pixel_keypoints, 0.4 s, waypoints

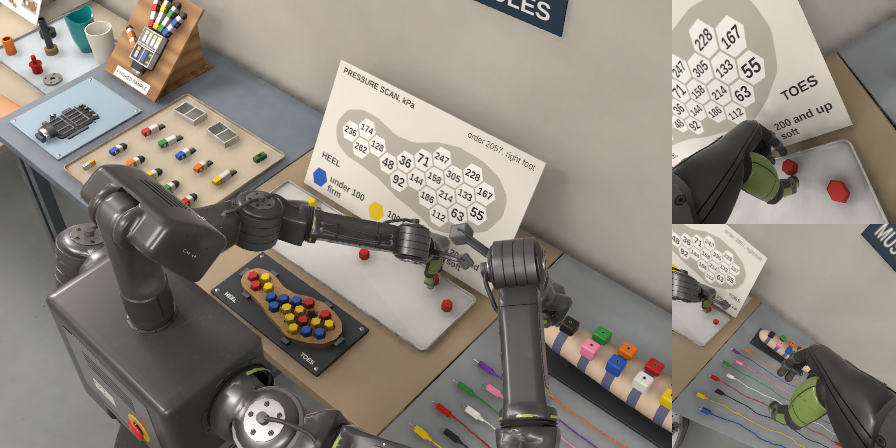R 271 154 1254, -11 77 63, 71 -38 59, 38, tips 15 21 124, 24 73 125, 6 73 125, -10 40 66, -21 39 59. L 207 107 1769, 4 70 71, -43 66 -62, 20, tips 15 -23 124, 15 -71 125, 6 -43 74, -10 -41 66, -22 -39 60. Base. Camera 1373, -4 -70 -71

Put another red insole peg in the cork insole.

R700564500669665501690641499t500500500i500501500m500500500r500500500l500500500 L598508494590580493598557495t500500500i500500500m500500500r500500500l500500500 B500500500
